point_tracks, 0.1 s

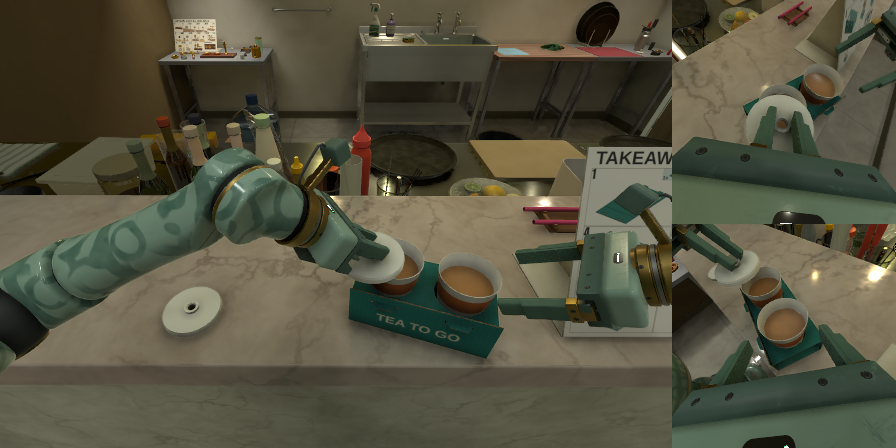R 245 74 423, -65 17 74, 57 -53 62, 93. L 53 29 447, 69 27 68, 45 58 -68, 22. Base. Head 0 40. Camera 469, 0 -77 -64
0: (640.5, 274.1, 0.334)
1: (508.2, 308.2, 0.388)
2: (526.3, 253.5, 0.458)
10: (309.2, 220.5, 0.366)
11: (380.3, 253.4, 0.433)
12: (364.5, 234.7, 0.462)
base: (0.000, 0.000, 0.000)
head: (0.002, 0.696)

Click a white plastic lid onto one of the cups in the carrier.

0: (640.2, 274.1, 0.334)
1: (508.0, 308.2, 0.388)
2: (526.1, 253.5, 0.458)
10: (316.4, 219.0, 0.369)
11: (385.3, 251.1, 0.437)
12: (370.3, 234.0, 0.463)
